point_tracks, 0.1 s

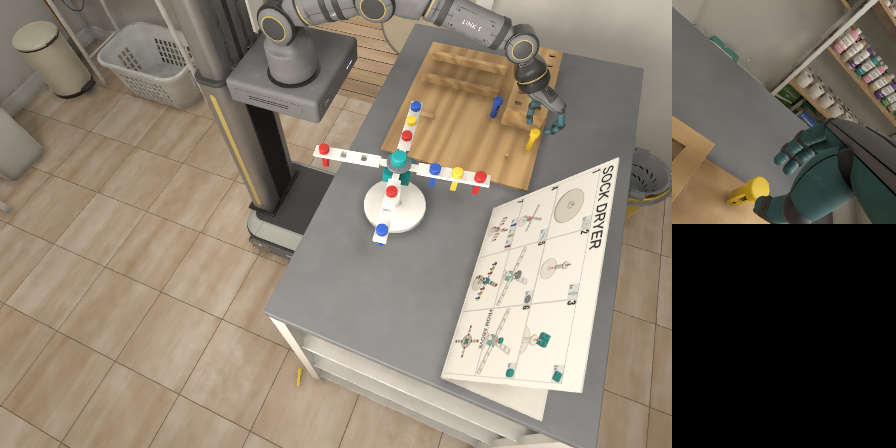R 489 -239 981, 7 49 87, 81 48 -33, 34, tips 13 16 104, 18 63 105, 4 63 105. Base. Camera 1717, -7 -49 -87
0: (559.8, 83.8, 0.877)
1: (528.4, 118.8, 0.990)
2: (550.4, 127.8, 0.973)
3: (0.013, 0.016, 0.104)
4: (0.018, 0.063, 0.105)
5: (0.004, 0.063, 0.105)
base: (0.000, 0.000, 0.000)

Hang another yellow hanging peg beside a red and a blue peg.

0: (559.5, 83.8, 0.877)
1: (528.4, 118.9, 0.990)
2: (550.4, 127.8, 0.972)
4: (0.018, 0.062, 0.105)
